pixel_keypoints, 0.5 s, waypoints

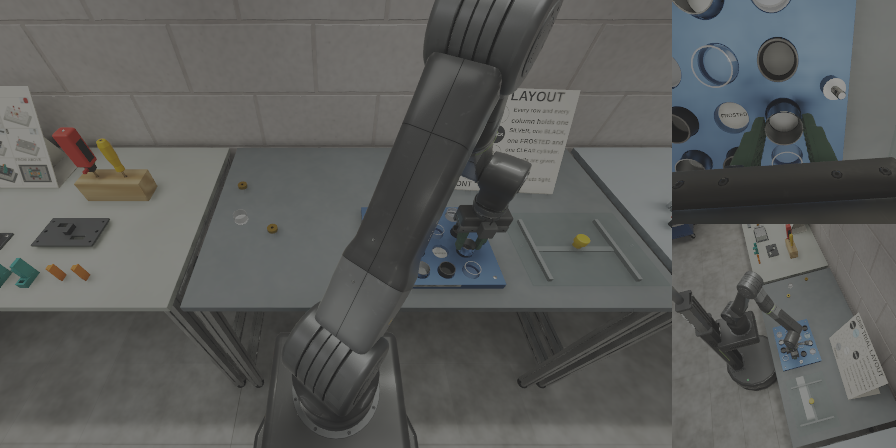R 336 51 776, 0 66 75, 100 0 0, 38. Base. Head 0 49. Camera 670, 0 -66 -75

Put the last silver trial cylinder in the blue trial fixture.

R647479501620527501640527501 B500500500 E499500
